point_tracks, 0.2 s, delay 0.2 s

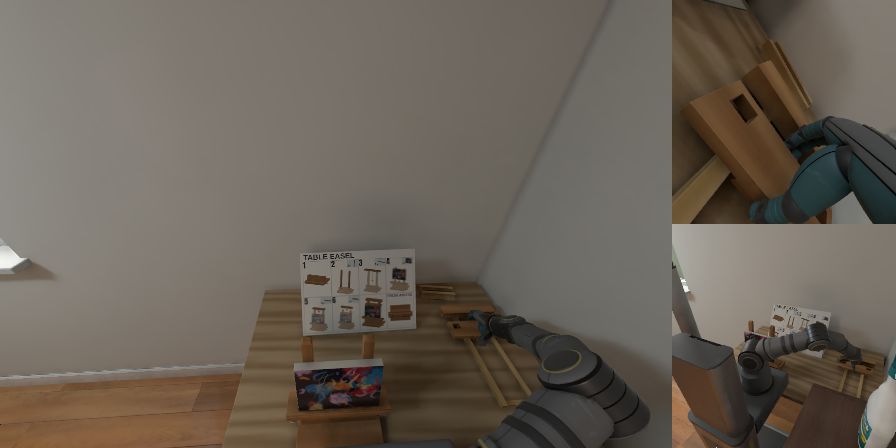R 510 382 812, 17 80 58, -5 -58 81, 57, tips 13 7 105, 18 77 105, 3 76 106. Base. Camera 782, 0 -85 -53
0: (482.5, 309.4, 0.743)
1: (481.7, 339.0, 0.781)
2: (469.8, 318.5, 0.844)
3: (0.013, 0.007, 0.105)
4: (0.018, 0.077, 0.105)
5: (0.003, 0.076, 0.106)
base: (0.000, 0.000, 0.000)

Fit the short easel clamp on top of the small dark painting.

0: (484.1, 307.4, 0.732)
1: (481.8, 335.0, 0.777)
2: (472.4, 319.3, 0.825)
3: (0.014, 0.028, 0.102)
4: (0.017, 0.061, 0.105)
5: (0.003, 0.067, 0.104)
